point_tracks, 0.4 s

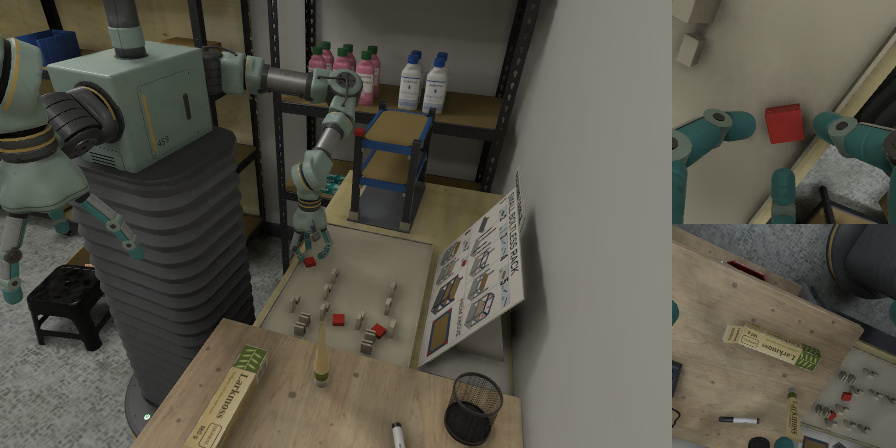R -354 41 566, -3 82 57, 39 -51 76, 142, tips 0 -82 147, 71 41 147, -71 41 147. L -72 78 1175, -3 83 56, -73 36 -57, 45, tips 0 31 146, 26 -15 147, -26 -16 146. Base. Camera 781, 3 -82 -57
0: (38.4, 173.9, 0.498)
1: (12.7, 291.8, 0.504)
2: (118.6, 222.3, 0.628)
3: (0.000, -0.082, 0.147)
4: (0.071, 0.041, 0.147)
5: (-0.071, 0.041, 0.147)
10: (308.8, 214.8, 1.107)
11: (300.1, 255.7, 1.156)
12: (317.9, 246.3, 1.193)
13: (0.000, 0.031, 0.146)
14: (0.026, -0.015, 0.147)
15: (-0.026, -0.016, 0.146)
base: (0.000, 0.000, 0.000)

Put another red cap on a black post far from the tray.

0: (38.7, 173.7, 0.498)
1: (12.8, 291.6, 0.504)
2: (118.7, 222.3, 0.629)
10: (308.8, 223.8, 1.123)
11: (300.2, 263.8, 1.172)
12: (317.8, 254.3, 1.209)
14: (0.026, -0.015, 0.146)
15: (-0.026, -0.015, 0.146)
